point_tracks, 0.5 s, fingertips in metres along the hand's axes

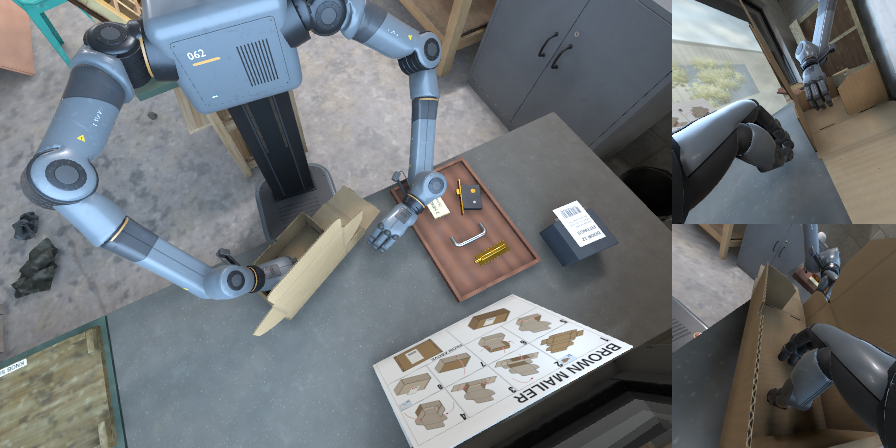R -144 144 896, 6 38 92, 90 -43 12, 49, tips 17 13 124, 26 76 124, 6 81 124, -16 80 121. L 108 49 904, -45 64 62, 47 -42 77, 0, tips 17 -40 123, 24 -51 124, 6 -50 124, -13 -52 121. Base. Camera 1690, -7 -38 -92
0: (274.1, 262.5, 0.785)
1: (273.1, 279.0, 0.892)
2: (295.2, 268.3, 0.900)
3 thumb: (0.017, 0.013, 0.124)
4 index: (0.026, 0.076, 0.124)
5 middle: (0.006, 0.081, 0.124)
6 ring: (-0.016, 0.080, 0.121)
10: (396.7, 212.5, 0.830)
11: (374.0, 238.5, 0.912)
12: (371.4, 241.8, 0.896)
13 thumb: (0.017, -0.040, 0.123)
14 index: (0.024, -0.051, 0.124)
15 middle: (0.006, -0.050, 0.124)
16 ring: (-0.013, -0.052, 0.121)
base: (0.000, 0.000, 0.000)

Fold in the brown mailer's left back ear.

0: (276.0, 263.9, 0.798)
1: (271.8, 280.9, 0.903)
2: (296.8, 268.9, 0.914)
4 index: (0.027, 0.079, 0.125)
5 middle: (0.006, 0.097, 0.127)
6 ring: (-0.015, 0.080, 0.121)
10: (371.8, 201.4, 0.850)
11: (352.2, 229.1, 0.929)
12: (349.2, 231.9, 0.914)
13 thumb: (0.017, -0.042, 0.122)
14 index: (0.024, -0.048, 0.124)
15 middle: (0.006, -0.049, 0.124)
16 ring: (-0.013, -0.051, 0.121)
